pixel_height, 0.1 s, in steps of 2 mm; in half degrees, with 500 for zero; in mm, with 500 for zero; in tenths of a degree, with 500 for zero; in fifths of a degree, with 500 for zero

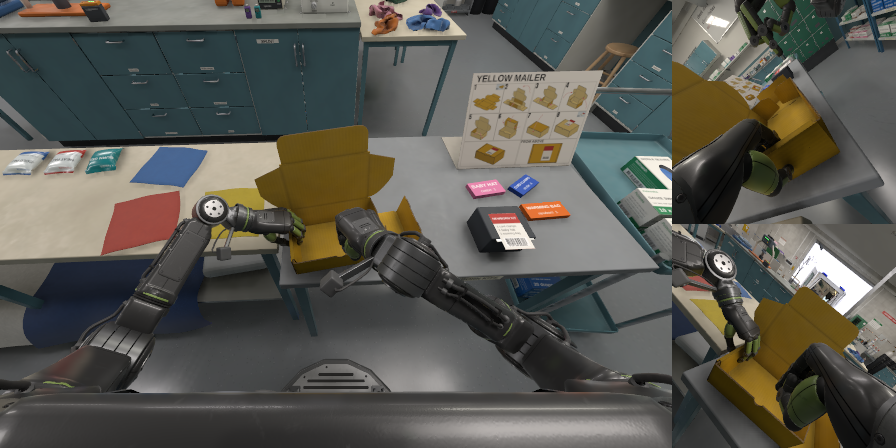R 16 462 287, -14 96 26, -38 -29 88, 0, tips 23 45 83, 17 48 125, 6 43 76, -10 41 67, -23 38 63. L -118 587 364, 28 96 6, -94 29 -19, 9, tips 15 -38 122, 20 -62 124, 5 -63 125, -12 -64 120, -28 -65 109. Base. Head 0 54. Camera 1430, 0 81 59, 100 0 0

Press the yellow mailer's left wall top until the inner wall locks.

R330242478501496501500t498499498i500499500m500500498r500500499l500500496 L291243417499499500491t503475489i500521491m500514494r500504499l500504499 B500500500
